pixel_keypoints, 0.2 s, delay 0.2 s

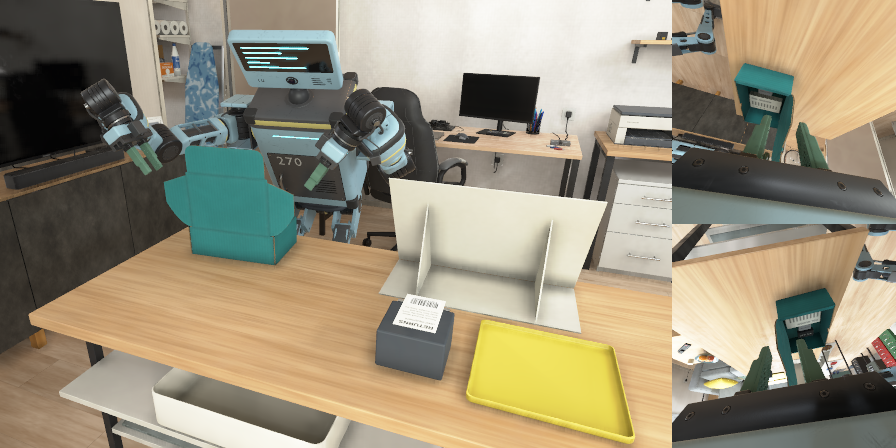R -479 -148 1225, 54 82 17, 28 -37 89, 36. L -53 -101 1113, -56 69 46, -27 38 -89, 36. Base. Camera 1350, 1 -93 -37

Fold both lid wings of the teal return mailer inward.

R288364485310428485324419486 L493386492462450494469439494 B500500500
